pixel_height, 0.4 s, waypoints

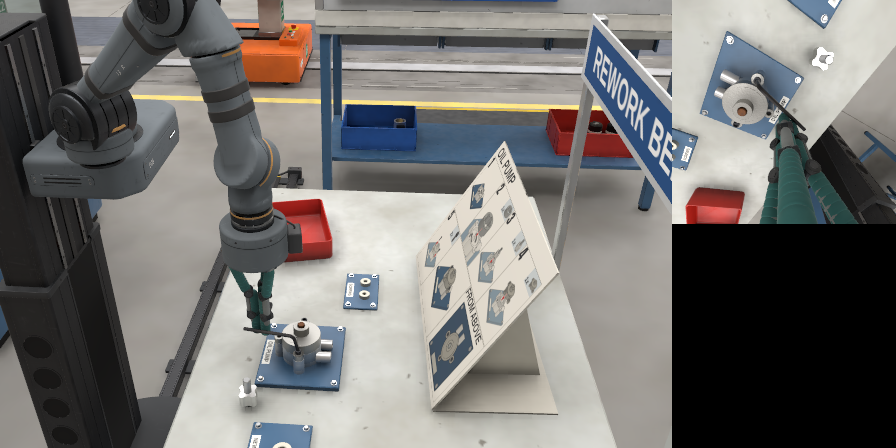R -125 720 866, 1 100 0, -38 0 -92, 2. Camera 794, 0 52 85, 100 1 0

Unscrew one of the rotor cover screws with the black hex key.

R271362072500509501499
